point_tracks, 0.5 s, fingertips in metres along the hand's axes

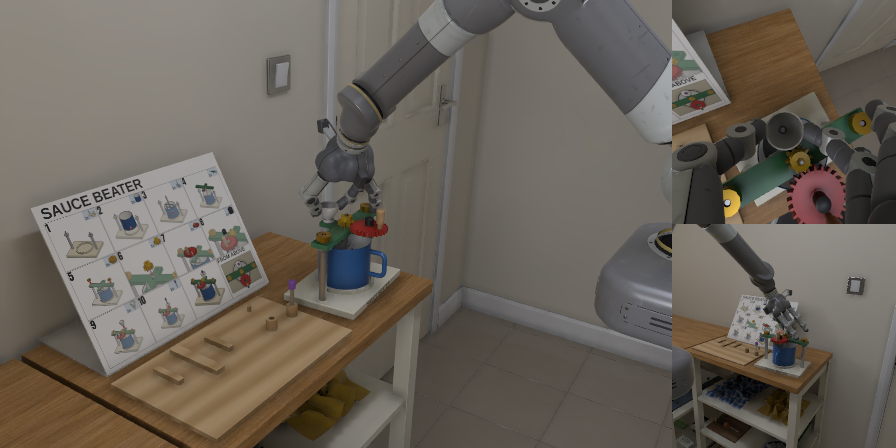R -13 -40 1380, -24 62 75, 86 -23 46, 36, tips 0 -31 176, 30 94 176, 0 29 178, -30 95 177. Camera 669, 3 -93 -38
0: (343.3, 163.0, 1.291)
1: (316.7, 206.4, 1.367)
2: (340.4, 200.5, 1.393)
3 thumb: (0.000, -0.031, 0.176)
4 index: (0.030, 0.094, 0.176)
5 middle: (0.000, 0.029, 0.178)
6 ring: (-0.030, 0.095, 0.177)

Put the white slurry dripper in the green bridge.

0: (343.2, 162.6, 1.290)
1: (314.2, 206.7, 1.364)
2: (342.8, 199.5, 1.395)
3 thumb: (0.000, -0.038, 0.176)
4 index: (0.030, 0.099, 0.174)
5 middle: (0.000, 0.036, 0.178)
6 ring: (-0.030, 0.099, 0.175)
